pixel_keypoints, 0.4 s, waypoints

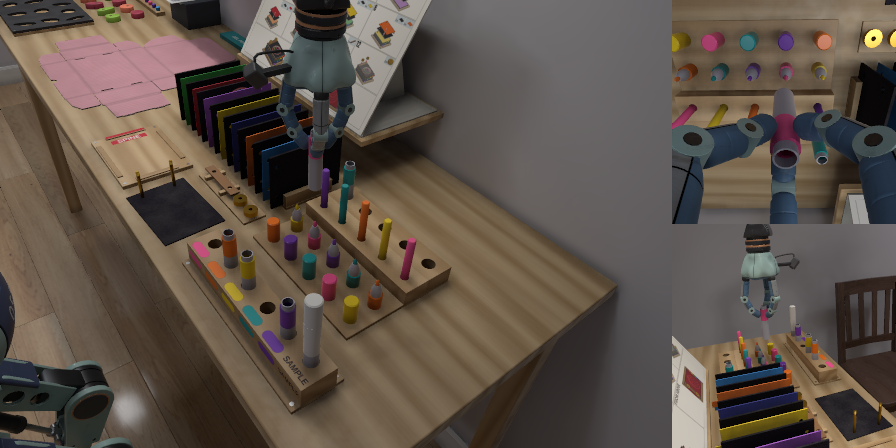R -27 -111 692, -6 76 64, -11 -65 76, 15, tips 0 -14 146, 13 8 146, -14 8 145. Base. Camera 559, 6 -76 -64

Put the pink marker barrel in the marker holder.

R407274483410407492411395477t500510495i487492493m511493494
